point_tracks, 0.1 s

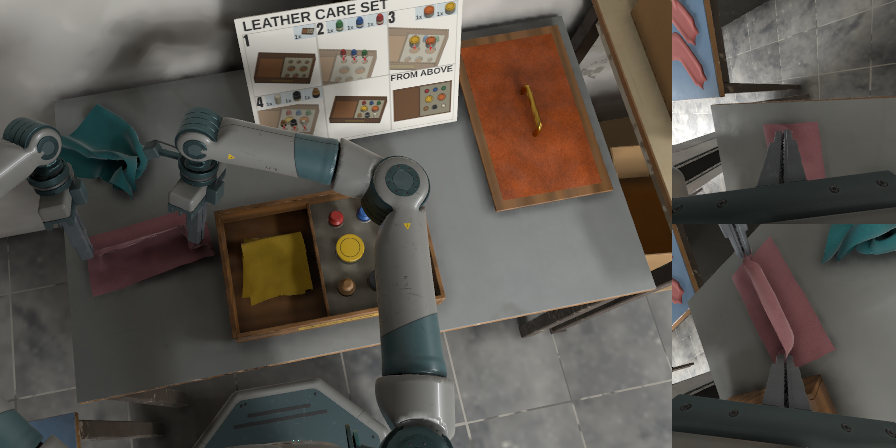R -272 21 1265, -18 65 74, 35 -66 67, 2. L -481 52 1253, 8 72 68, -23 -66 72, 2. Base. Camera 1264, 1 -30 -95
0: (196.6, 191.2, 1.177)
1: (192.2, 237.5, 1.258)
2: (197.7, 230.0, 1.272)
10: (62.1, 203.4, 1.171)
11: (85.0, 246.0, 1.261)
12: (84.4, 253.9, 1.245)
base: (0.000, 0.000, 0.000)

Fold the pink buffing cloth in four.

0: (195.4, 194.4, 1.146)
1: (191.0, 236.8, 1.235)
2: (196.0, 229.1, 1.247)
10: (56.6, 209.2, 1.138)
11: (80.9, 248.4, 1.235)
12: (80.7, 256.7, 1.221)
